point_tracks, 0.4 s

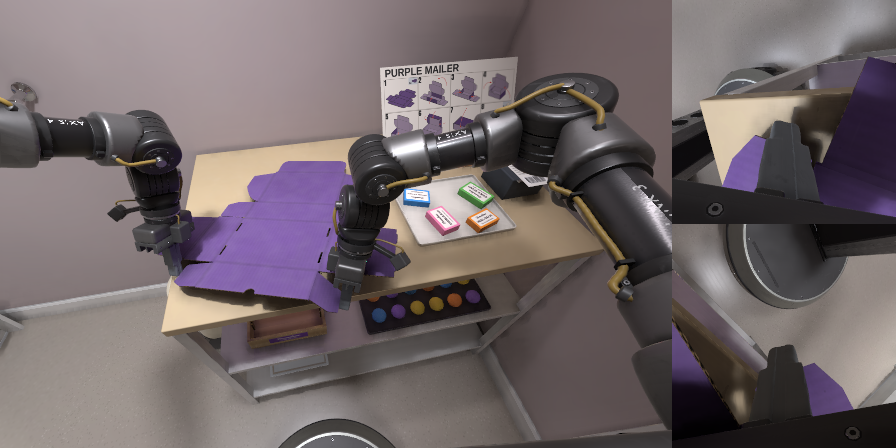R 18 157 572, -13 89 43, -19 41 -89, 0. L -349 99 623, -3 91 42, 19 -40 90, 0. Base. Head -4 49. Camera 1410, 0 -66 -75
0: (353.5, 250.4, 0.520)
1: (344.8, 298.2, 0.581)
2: (343.2, 304.7, 0.563)
10: (162.4, 217.9, 0.573)
11: (177.6, 266.0, 0.632)
12: (171.3, 271.0, 0.614)
base: (0.000, 0.000, 0.000)
head: (-0.065, 0.849)

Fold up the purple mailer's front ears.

0: (348.7, 250.7, 0.488)
1: (327.4, 289.4, 0.565)
2: (325.1, 297.1, 0.549)
10: (152.7, 217.8, 0.539)
11: (187.6, 263.0, 0.607)
12: (181.6, 269.4, 0.591)
